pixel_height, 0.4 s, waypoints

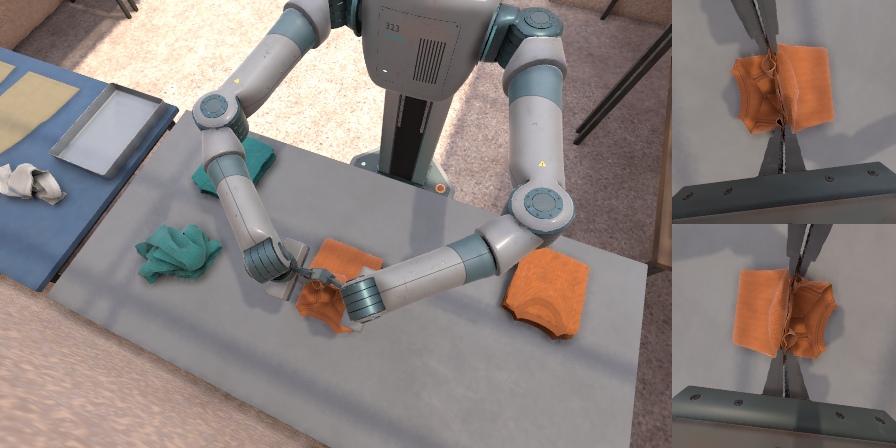R -131 882 240, 15 98 13, -38 18 -91, 4. L 9 880 181, -1 98 20, 40 -18 90, 5. Base. Camera 979, -5 91 40, 100 6 0

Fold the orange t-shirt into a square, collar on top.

R302287068497500501502 L356309069497500501502 B501500500
